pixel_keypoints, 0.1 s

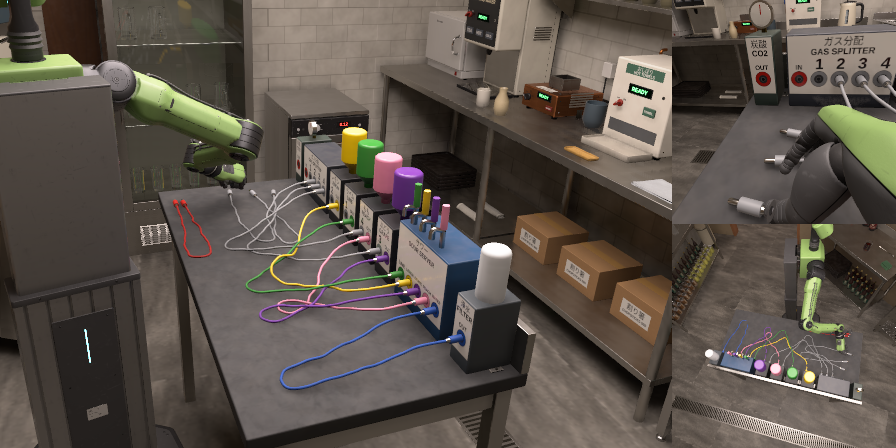R -332 -127 2105, -13 47 88, 97 -11 20, 18, tips 15 24 124, 15 70 125, 7 44 74, -10 40 66. Base. Camera 845, 4 -90 -42

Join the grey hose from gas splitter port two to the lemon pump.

R395411510389443510401441509t500499500i500500500m500500500r500500500 B500500500
